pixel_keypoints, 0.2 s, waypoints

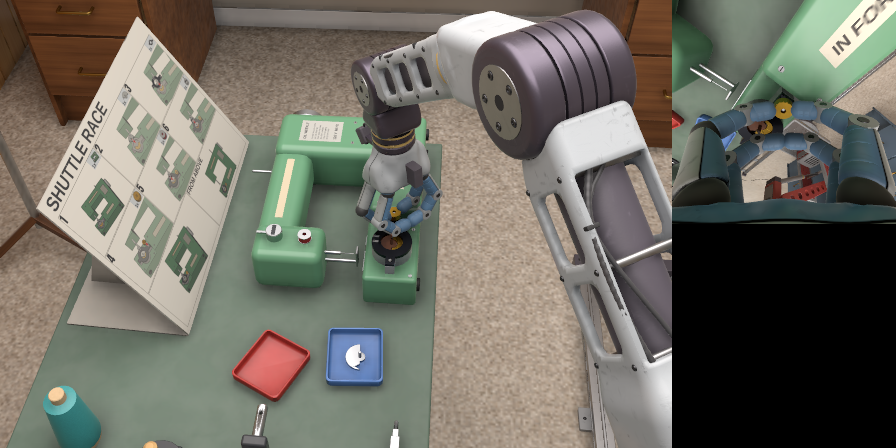R 99 -2 1210, 13 74 66, 83 -45 34, 14, tips 18 -15 130, 18 15 130, -18 7 126, -18 -6 126. Base. Camera 999, -4 -66 -75

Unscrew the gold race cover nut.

R559403501565498504571486504t500508496i500487494m500497499r500502499
